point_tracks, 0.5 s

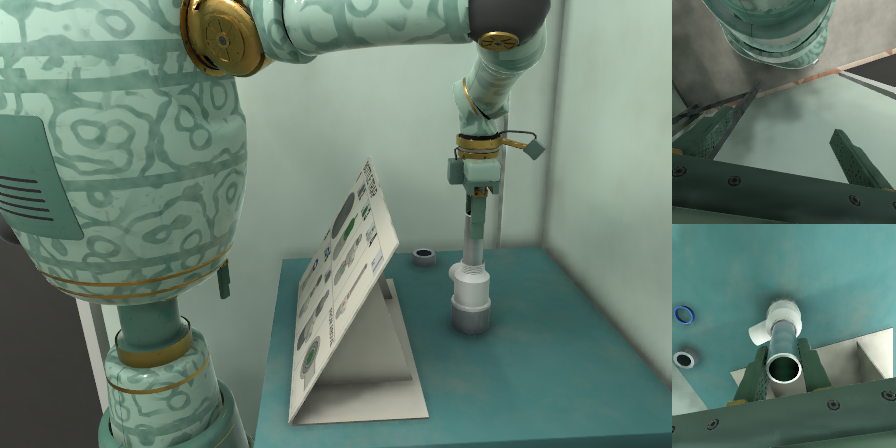R 226 4 930, 4 93 36, -5 36 -93, 32. L -279 131 1189, 5 93 36, -86 -14 48, 110. Base. Camera 537, -4 -93 -36
0: (477.2, 154.2, 0.887)
1: (470.7, 220.1, 0.954)
2: (476.2, 231.6, 0.906)
10: (193.6, 232.3, 1.146)
11: (178.9, 279.5, 1.220)
12: (225.5, 291.6, 1.157)
base: (0.000, 0.000, 0.000)

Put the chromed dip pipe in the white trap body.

0: (475.8, 180.2, 0.902)
1: (471.3, 247.0, 0.955)
2: (473.4, 251.9, 0.936)
base: (0.000, 0.000, 0.001)
